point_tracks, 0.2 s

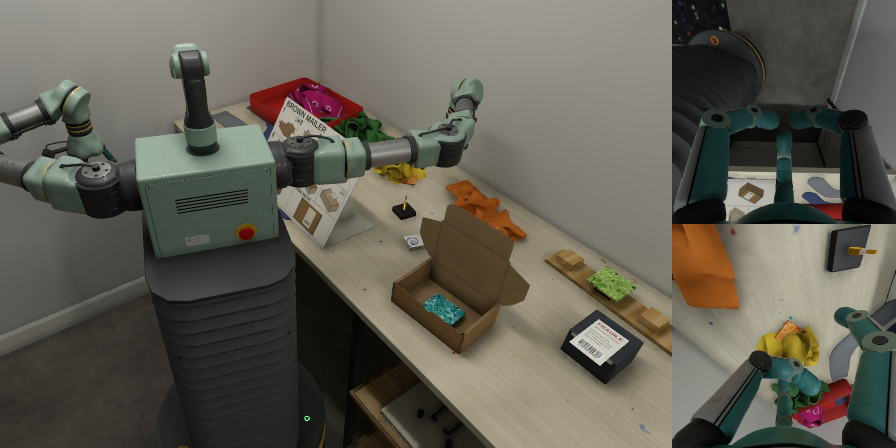R 314 -206 1619, -26 71 65, -94 -33 -1, 94, tips 0 28 101, 59 35 147, -59 34 147. L -656 -121 1403, -3 77 64, -93 -25 27, 14, tips 0 15 133, 13 -7 132, -13 -7 132. Base. Camera 984, 3 -77 -63
0: (449.6, 126.1, 1.541)
1: (451.2, 163.8, 1.620)
2: (417.2, 151.8, 1.618)
3: (0.000, 0.028, 0.101)
4: (0.059, 0.035, 0.147)
5: (-0.059, 0.034, 0.147)
10: (83.1, 140.5, 1.326)
11: (90.5, 177.3, 1.407)
12: (100.5, 180.2, 1.398)
13: (0.000, 0.015, 0.133)
14: (0.013, -0.007, 0.132)
15: (-0.013, -0.007, 0.132)
base: (0.000, 0.000, 0.000)

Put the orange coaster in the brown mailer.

0: (447.6, 133.0, 1.598)
1: (445.1, 169.4, 1.679)
2: (414.2, 153.5, 1.678)
3: (0.000, 0.027, 0.098)
4: (0.060, 0.035, 0.147)
5: (-0.060, 0.034, 0.146)
10: (83.0, 140.5, 1.326)
11: (90.3, 177.4, 1.407)
12: (100.5, 180.3, 1.398)
13: (0.000, 0.015, 0.132)
14: (0.013, -0.007, 0.133)
15: (-0.014, -0.007, 0.133)
